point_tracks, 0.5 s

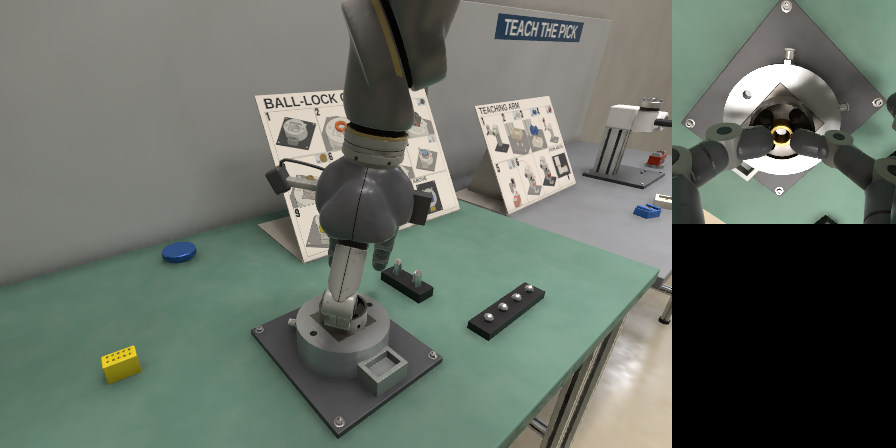R 10 92 435, -14 89 44, 21 -41 89, 13, tips 0 -21 158, 30 95 176, 0 15 160, -30 108 170. Base. Camera 337, 1 -91 -43
0: (361.0, 209.3, 0.382)
1: (341.1, 309.9, 0.421)
2: (346.3, 293.3, 0.450)
3: (0.000, -0.021, 0.158)
4: (0.030, 0.095, 0.176)
5: (0.000, 0.015, 0.160)
6: (-0.030, 0.108, 0.170)
base: (0.000, 0.000, 0.000)

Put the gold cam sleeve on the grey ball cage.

0: (361.1, 209.3, 0.382)
1: (340.7, 311.2, 0.419)
2: (346.8, 292.0, 0.452)
3: (0.000, -0.024, 0.158)
5: (0.000, 0.018, 0.161)
6: (-0.030, 0.109, 0.170)
